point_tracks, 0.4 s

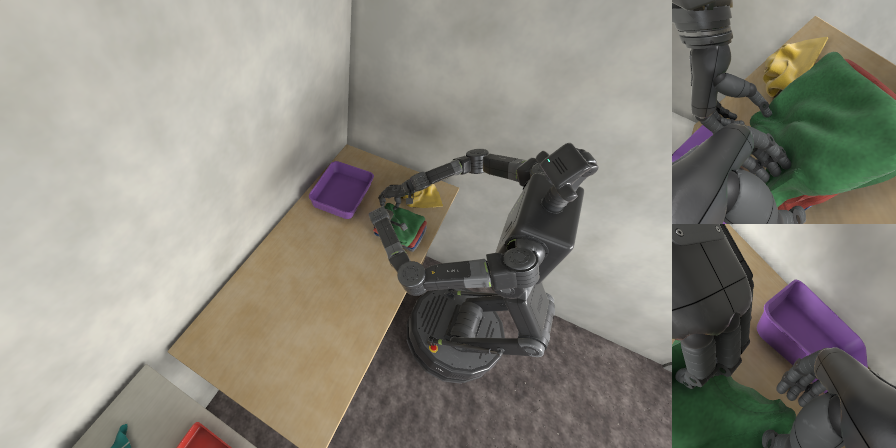R 254 -87 1673, -3 59 81, -94 -29 18, 41, tips 15 19 124, 21 75 125, 4 75 125, -13 74 122, -28 77 109. L 221 16 1599, -5 58 81, -42 72 -55, 41, tips 15 -19 124, 21 -75 125, 4 -75 125, -12 -75 122, -28 -77 109. Base. Camera 1383, 0 -60 -80
0: (392.0, 188.2, 1.576)
1: (394.2, 206.7, 1.668)
2: (381.9, 203.1, 1.679)
3: (0.015, 0.019, 0.124)
4: (0.021, 0.075, 0.125)
5: (0.004, 0.075, 0.125)
6: (-0.013, 0.074, 0.122)
7: (-0.028, 0.077, 0.109)
10: (387.8, 210.4, 1.502)
11: (380.9, 231.3, 1.582)
12: (385.5, 221.6, 1.616)
13: (0.015, -0.019, 0.124)
14: (0.021, -0.075, 0.125)
15: (0.004, -0.075, 0.125)
16: (-0.012, -0.075, 0.122)
17: (-0.028, -0.077, 0.109)
base: (0.000, 0.000, 0.000)

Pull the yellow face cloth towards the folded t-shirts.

0: (390.9, 187.8, 1.576)
1: (393.1, 206.3, 1.668)
2: (381.0, 202.8, 1.679)
3: (0.015, 0.018, 0.124)
4: (0.021, 0.074, 0.126)
6: (-0.013, 0.075, 0.122)
10: (387.3, 211.0, 1.497)
11: (380.4, 231.9, 1.578)
12: (385.0, 222.1, 1.611)
16: (-0.013, -0.074, 0.122)
